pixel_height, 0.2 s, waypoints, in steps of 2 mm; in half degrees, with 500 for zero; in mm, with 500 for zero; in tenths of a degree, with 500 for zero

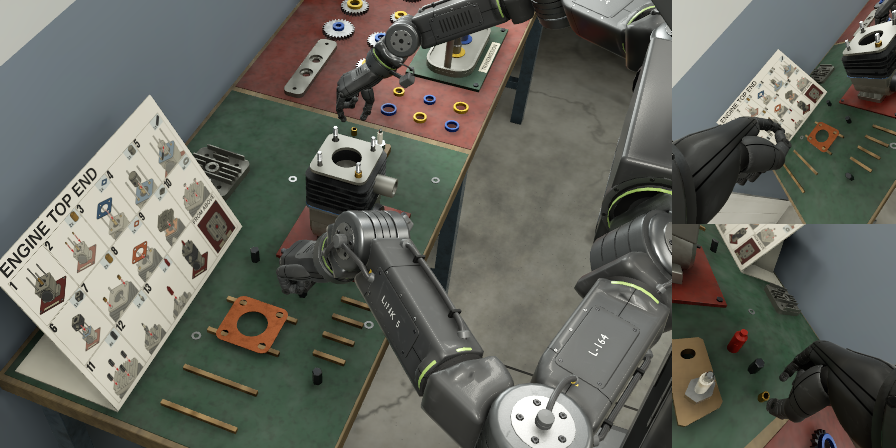R 42 1106 1337, 0 100 0, -99 0 -12, 16, tips 12 20 105, 12 59 106, 6 37 62, -8 34 55, -18 33 50. L -27 882 706, 0 100 0, 80 0 -61, 0, tips 28 -65 79, 24 -92 102, 5 -34 54, -8 -32 49, -18 -32 46. Base. Camera 1954, 0 73 68, 100 -1 0

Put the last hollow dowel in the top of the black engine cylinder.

R353128408500500500501t500500500i500500500m500500500l501500499 L311290536500500500500t500500500i500499500m500500500r500501500l500500500 B500500500
